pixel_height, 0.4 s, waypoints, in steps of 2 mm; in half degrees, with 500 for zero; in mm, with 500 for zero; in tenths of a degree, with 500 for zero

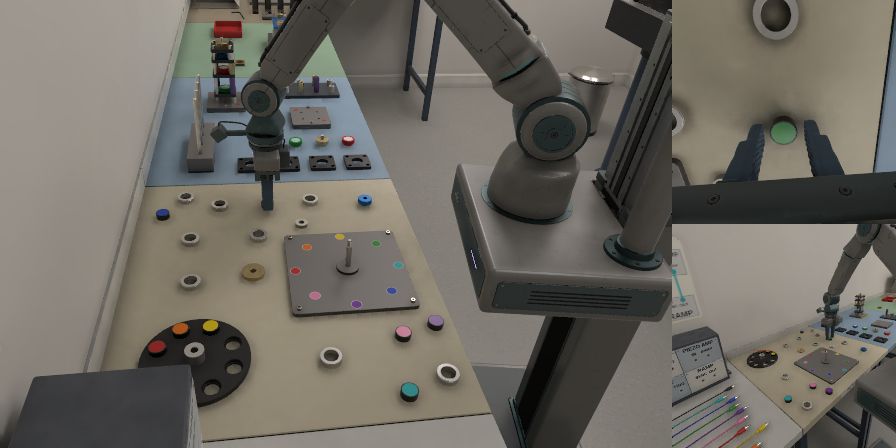R -109 620 949, 0 100 0, -14 0 99, 37. Base. Camera 1490, 3 58 81, 100 -5 0

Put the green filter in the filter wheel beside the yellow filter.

R266197435500500501463
